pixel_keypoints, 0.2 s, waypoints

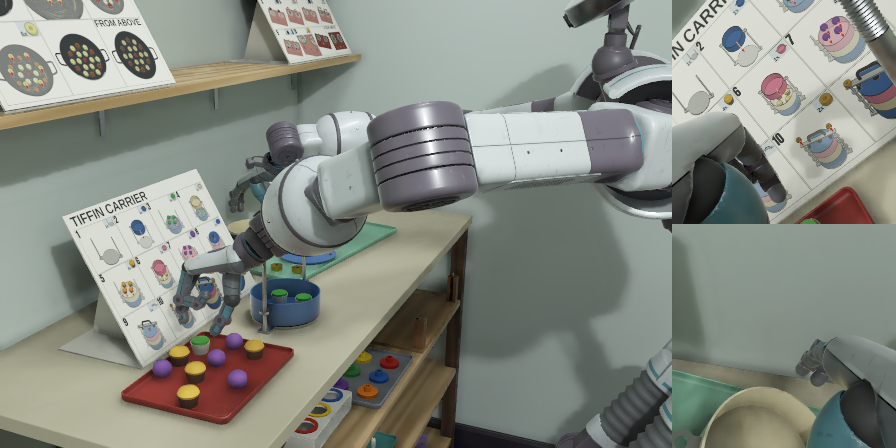R -217 -11 1946, -2 96 29, -61 -24 76, 119, tips 21 -37 138, 30 152 138, 6 152 139. L -249 177 1349, -25 95 19, 91 30 -28, 27, tips 21 -25 153, 22 -91 154, 8 -54 92. Base. Camera 635, 1 -96 -29

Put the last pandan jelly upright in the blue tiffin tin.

R417427500t500500500i500500500m500500500 L378557501377656501352642502t500500500i500500500m500500500 B500500500
